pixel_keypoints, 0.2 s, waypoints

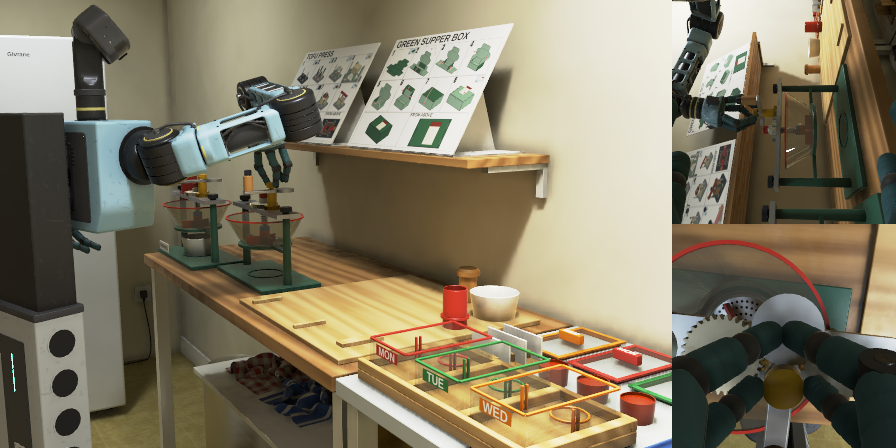R -146 -111 1829, 23 93 30, 57 12 -81, 0, tips 18 -8 130, 19 6 130, -19 19 131, -19 -20 131. L -633 -2 1876, 88 3 -48, 5 98 17, 112, tips 19 66 131, 19 -66 131, -19 -66 131, -19 66 131. Base. Camera 448, -1 -99 -16

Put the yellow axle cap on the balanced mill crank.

R429364500437432505445433495t500485501i500516501m500505500r500495500 L221495500256535500250459500 B500500500
